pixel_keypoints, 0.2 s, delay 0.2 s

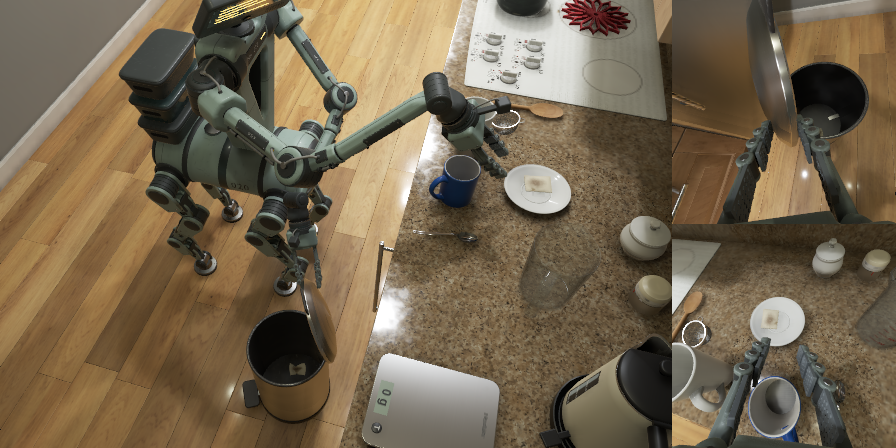R 340 -133 1142, 65 42 64, -18 90 -41, 42. L -75 169 1592, 16 97 20, -99 15 3, 34. Camera 1881, 0 -60 -80

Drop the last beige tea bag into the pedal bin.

R664364556687393553690425548 L466526500465587500480584500
